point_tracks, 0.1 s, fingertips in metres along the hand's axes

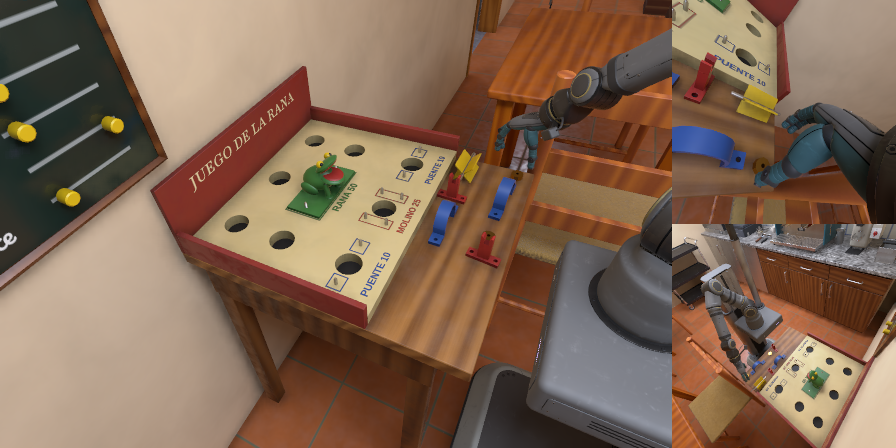R 385 -150 891, 7 71 70, -52 -57 63, 72, tips 13 -3 105, 18 81 105, 4 82 105. Base. Camera 623, -8 -71 -70
0: (528.5, 102.4, 0.807)
1: (531.5, 163.7, 0.862)
2: (497.4, 143.8, 0.920)
3 thumb: (0.013, -0.003, 0.105)
4 index: (0.018, 0.081, 0.105)
5 middle: (0.004, 0.082, 0.105)
base: (0.000, 0.000, 0.000)

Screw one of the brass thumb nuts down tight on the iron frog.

0: (533.5, 115.6, 0.829)
1: (537.2, 174.1, 0.885)
2: (502.2, 154.7, 0.941)
4 index: (0.018, 0.082, 0.105)
5 middle: (0.004, 0.081, 0.105)
